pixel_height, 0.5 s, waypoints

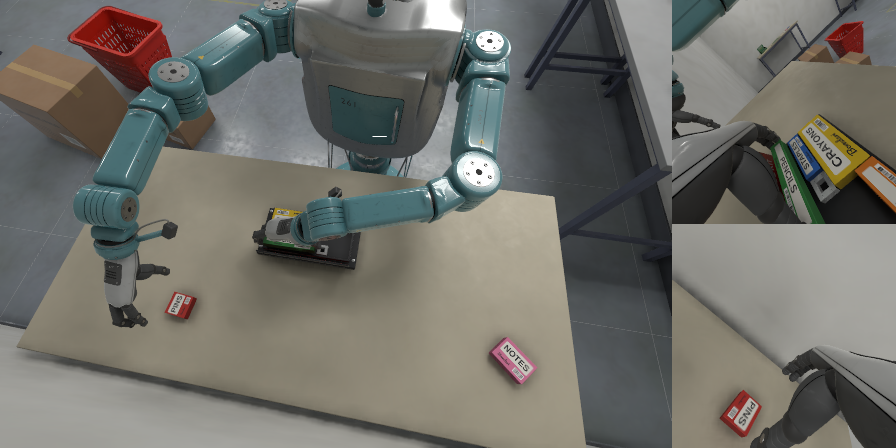R -403 632 135, 0 100 0, -26 0 -96, 91, tips 15 -6 124, 21 100 126, 4 99 126. L -138 696 275, -1 100 1, 99 1 -16, 96, tips 15 23 117, 22 -116 119, 5 -115 121. Base. Camera 745, -3 91 42, 100 4 0

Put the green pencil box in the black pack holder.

R151295112500500500501t500499500i500501500m500500500 L289241041494500502500t499497501i500508503m500507502 B500500500
